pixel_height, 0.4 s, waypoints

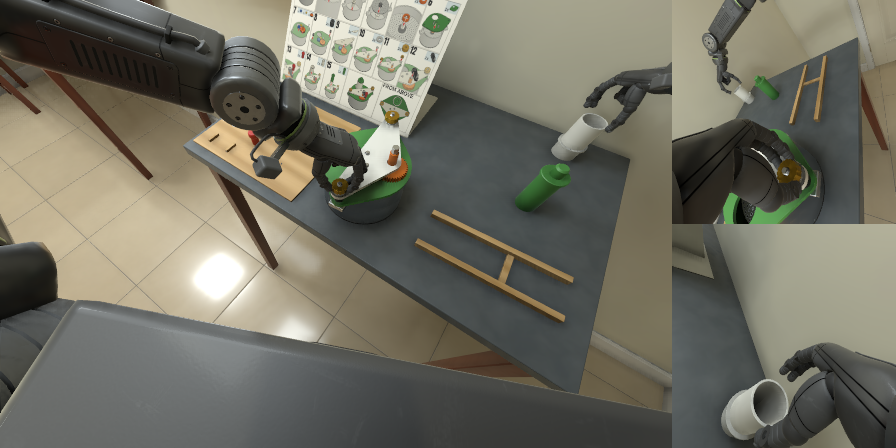R 553 375 478, 0 100 0, -3 0 100, 63, tips 13 2 104, 20 77 106, 5 77 105, -9 33 55, -18 33 50. L 4 352 275, 0 100 0, -99 0 -16, 20, tips 13 -25 103, 20 -57 105, 4 -57 104, -8 -34 53, -18 -33 48. Base. Head 10 60. Camera 486, 0 87 50, 100 0 0

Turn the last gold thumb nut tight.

R601113111500500500501t500500500i501500500r500500500l500500500 L338183134501572501485t502478491i498514496m500512495r500500497l501500498 B500500500
